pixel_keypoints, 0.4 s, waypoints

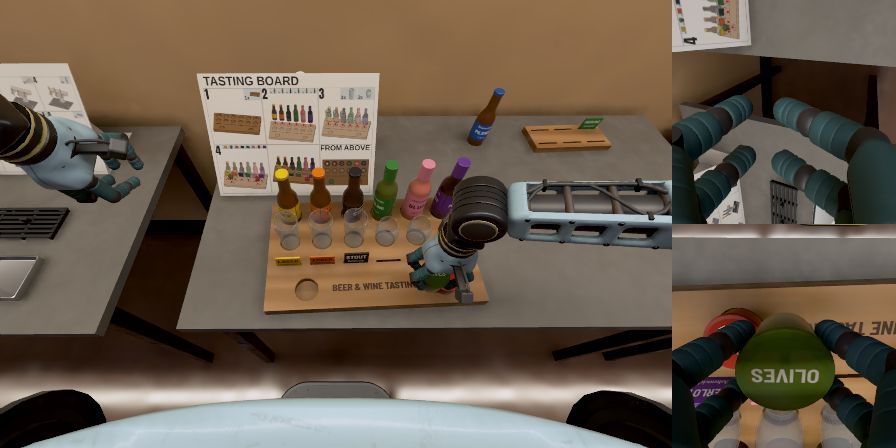R 190 101 570, 1 54 84, -100 2 0, 35, tips 19 -25 130, 19 26 131, -19 26 131, -19 -25 131. L -329 -67 449, 0 17 99, 0 99 -17, 12, tips 19 1 128, 19 -27 131, -19 -27 131, -19 0 125. Base. Head 0 57. Camera 1467, 0 -54 -84

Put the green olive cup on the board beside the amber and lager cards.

R517538532523579528503579526t500514496i501477492m501477492r501522493 L208384499283451499287417500t499501500i500500500m500500500r500500500 B500500500 E500500
